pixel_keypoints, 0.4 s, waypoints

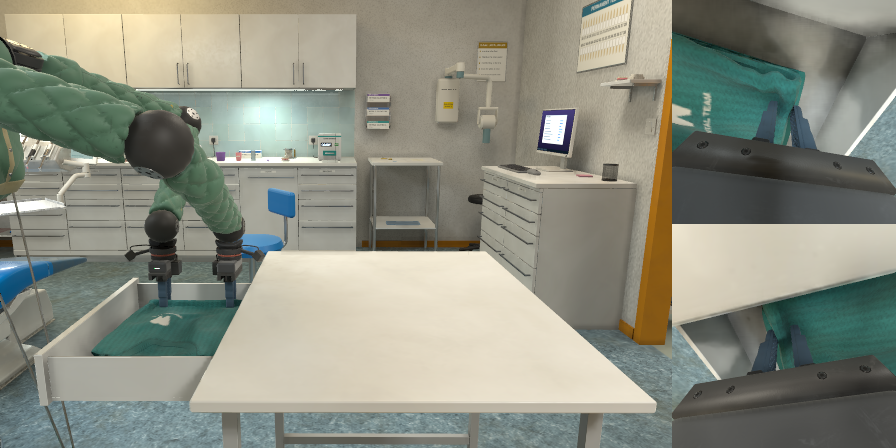R -287 212 1384, 0 99 16, 1 16 -99, 20. L -468 211 1387, -1 99 16, -1 -16 99, 20. Base. Camera 1228, 0 -98 -20

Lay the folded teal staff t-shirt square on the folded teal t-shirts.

R394544499 L328544498332605498327612498 B500500500
